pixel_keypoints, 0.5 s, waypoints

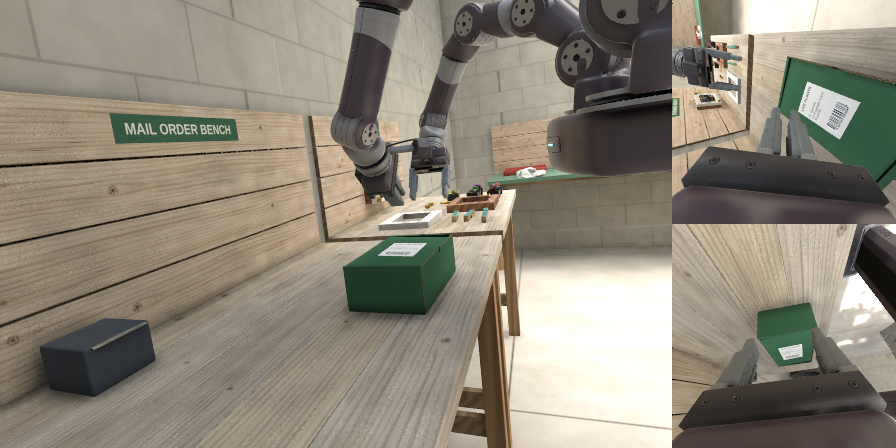R 245 -80 1133, -12 93 -34, 89 -5 -46, 75. L 126 -58 894, 43 46 78, -16 89 -43, 13. Base. Camera 301, -13 -98 -15

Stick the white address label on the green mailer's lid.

R596381532578439533612435534 L530384454551448458553427459 B500500500
